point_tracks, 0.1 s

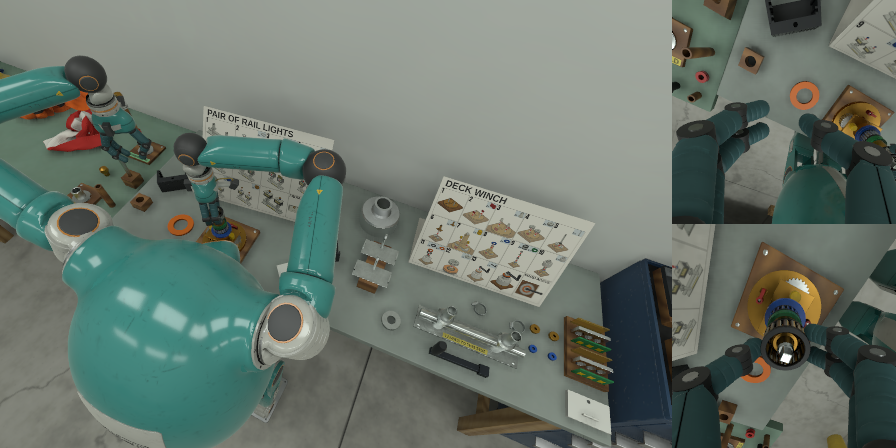R -335 -34 934, -7 56 83, 14 83 -54, 35, tips 0 -26 145, 12 26 147, -12 26 147. L -546 -187 903, -8 55 83, 99 -1 10, 26, tips 0 22 145, 12 -21 147, -12 -21 147. Base. Camera 954, 9 -55 -83
0: (203.7, 182.6, 0.835)
1: (215.2, 203.0, 0.949)
2: (214.0, 219.0, 0.919)
3: (0.000, -0.026, 0.145)
4: (0.012, 0.026, 0.147)
5: (-0.012, 0.026, 0.147)
10: (111.0, 117.5, 0.803)
11: (141.1, 153.7, 0.906)
12: (123.1, 153.5, 0.901)
13: (0.000, 0.022, 0.145)
14: (0.012, -0.021, 0.147)
15: (-0.012, -0.021, 0.147)
base: (0.000, 0.000, 0.000)

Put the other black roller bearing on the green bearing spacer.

0: (204.9, 185.8, 0.845)
1: (215.9, 207.6, 0.955)
2: (215.1, 219.4, 0.933)
3: (0.000, -0.019, 0.143)
4: (0.012, 0.020, 0.146)
5: (-0.012, 0.021, 0.145)
10: (111.1, 117.5, 0.803)
11: (141.1, 153.7, 0.906)
12: (123.1, 153.5, 0.901)
